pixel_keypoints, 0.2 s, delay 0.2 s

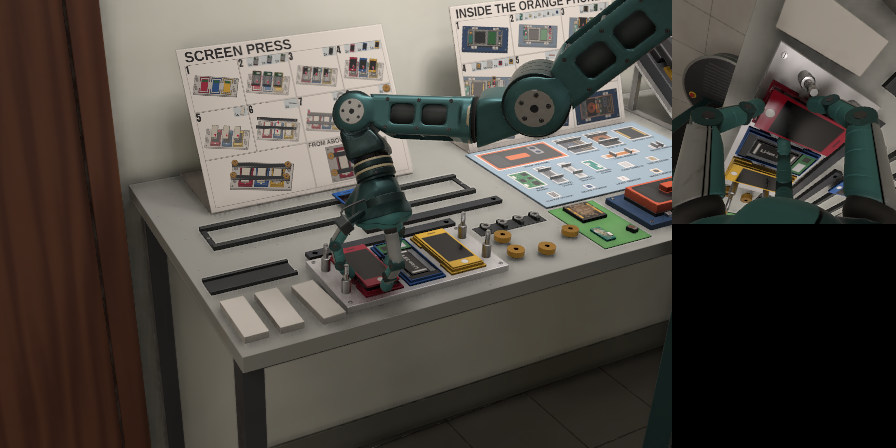R 61 74 1378, -1 89 46, -43 -42 80, 57, tips 0 -34 151, 34 20 152, -33 19 152. Base. Camera 1596, 1 -89 -46

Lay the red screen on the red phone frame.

R541468501549587502528555499t500499500i501500500m499500501
